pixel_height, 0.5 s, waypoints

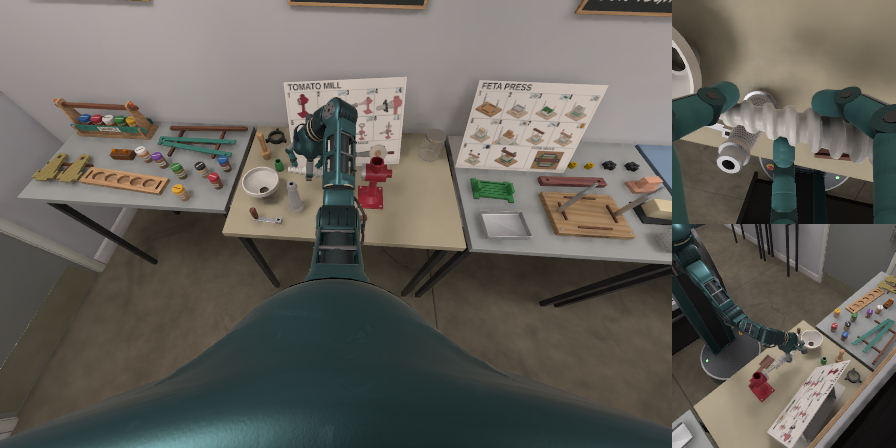R -87 593 544, -14 99 2, 89 14 -42, 52, tips 0 -46 153, 28 16 152, -20 12 152. Base. Camera 721, 0 86 50, 100 0 0

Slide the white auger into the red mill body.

R331168137499497494485t500503499i492496498m512493495
